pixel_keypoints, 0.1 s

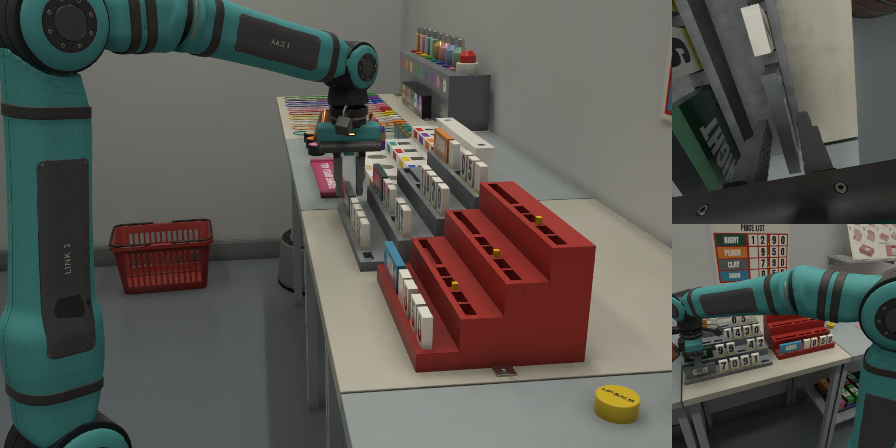R 24 -65 1394, 1 95 31, -99 4 -10, 26. Camera 432, -1 -95 -31

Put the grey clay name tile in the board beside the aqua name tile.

R512359502524453502500455502
